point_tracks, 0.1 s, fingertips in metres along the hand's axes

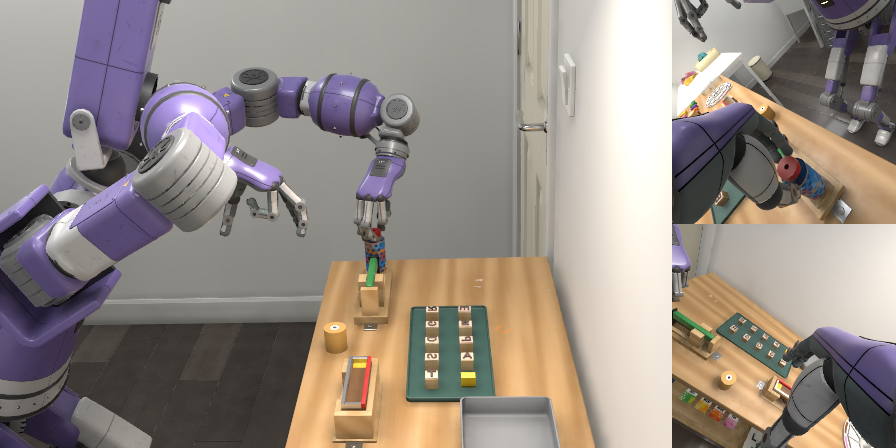R -112 6 1391, 8 92 39, 99 -4 -11, 96, tips 15 -12 123, 24 105 124, 6 106 125, -10 40 66. L 74 11 1712, 8 92 38, 47 -37 80, 34, tips 15 -22 124, 24 -72 125, 6 -71 125, -10 -40 66. Base. Camera 796, -8 -92 -39
0: (253.4, 152.6, 1.345)
1: (225.0, 228.0, 1.398)
2: (299.4, 225.3, 1.385)
3 thumb: (0.015, -0.012, 0.123)
4 index: (0.024, 0.105, 0.124)
5 middle: (0.006, 0.106, 0.125)
6 ring: (-0.010, 0.040, 0.066)
10: (370.1, 168.8, 1.666)
11: (380.3, 223.3, 1.733)
12: (367.8, 234.1, 1.690)
13 thumb: (0.015, -0.022, 0.124)
14 index: (0.024, -0.072, 0.125)
15 middle: (0.006, -0.071, 0.125)
16 ring: (-0.010, -0.040, 0.066)
base: (0.000, 0.000, 0.000)

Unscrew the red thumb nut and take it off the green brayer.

0: (253.4, 152.7, 1.344)
1: (225.0, 228.0, 1.397)
2: (299.3, 225.4, 1.385)
4 index: (0.024, 0.106, 0.124)
5 middle: (0.005, 0.106, 0.125)
10: (370.2, 169.1, 1.665)
11: (385.2, 224.8, 1.725)
12: (362.6, 233.0, 1.698)
